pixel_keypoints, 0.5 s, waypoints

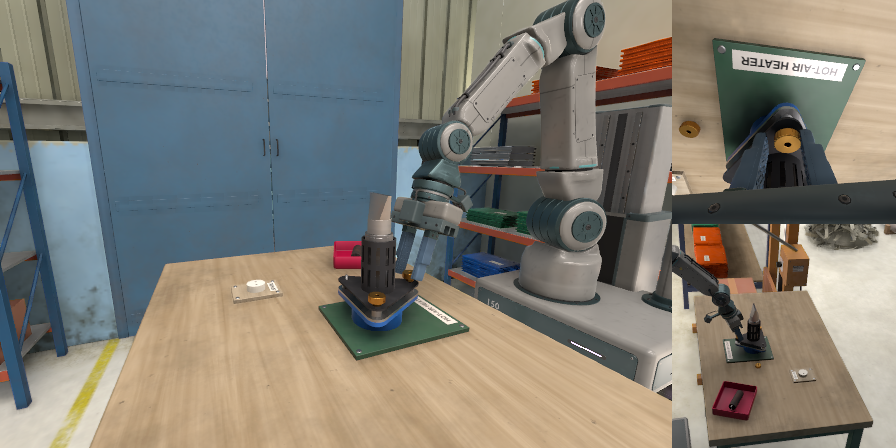R 126 79 538, -28 96 0, 57 16 -81, 30. Camera 270, 0 -98 -20

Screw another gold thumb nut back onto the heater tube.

R598467503569563494591573505
